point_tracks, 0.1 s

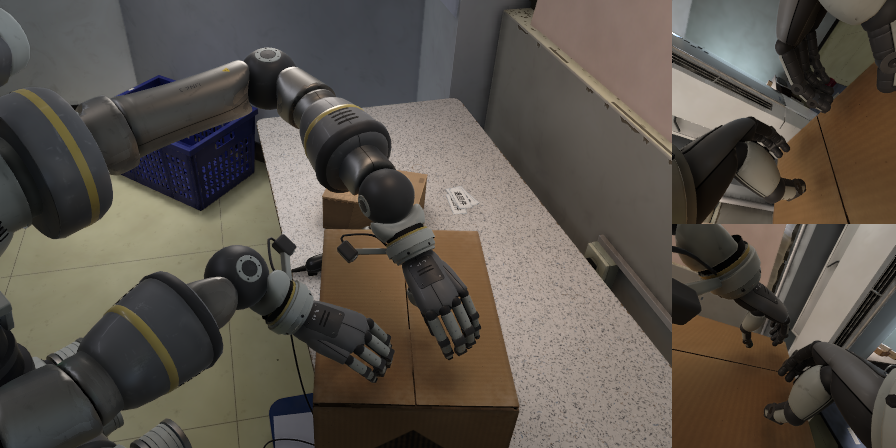R 36 162 799, 34 59 73, 88 8 -47, 38, tips 12 13 105, 18 64 105, 3 64 105, -10 64 102, -23 66 92. L 140 151 816, 35 82 46, -26 -39 88, 38, tips 14 -13 104, 18 -64 105, 3 -64 105, -10 -64 102, -23 -66 92. Camera 878, -1 -78 -62
0: (331.1, 303.2, 0.712)
1: (343.5, 346.1, 0.813)
2: (384.2, 354.0, 0.786)
3: (0.012, 0.013, 0.105)
4: (0.018, 0.064, 0.105)
5: (0.003, 0.064, 0.105)
6: (-0.010, 0.064, 0.102)
7: (-0.023, 0.066, 0.092)
10: (416.2, 266.7, 0.761)
11: (433.5, 326.5, 0.842)
12: (451.8, 351.4, 0.791)
13: (0.014, -0.013, 0.104)
14: (0.018, -0.064, 0.105)
15: (0.003, -0.064, 0.105)
16: (-0.010, -0.064, 0.102)
17: (-0.023, -0.066, 0.092)

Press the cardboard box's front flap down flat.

0: (307.8, 274.2, 0.697)
1: (319.6, 328.8, 0.795)
2: (373.2, 336.0, 0.757)
3: (0.013, 0.003, 0.105)
4: (0.018, 0.075, 0.105)
5: (0.003, 0.075, 0.105)
6: (-0.010, 0.075, 0.102)
7: (-0.023, 0.075, 0.092)
10: (403.6, 242.2, 0.741)
11: (418.4, 300.8, 0.833)
12: (441.3, 334.0, 0.766)
13: (0.013, -0.003, 0.104)
14: (0.018, -0.075, 0.105)
15: (0.003, -0.075, 0.105)
16: (-0.010, -0.075, 0.102)
17: (-0.023, -0.076, 0.091)
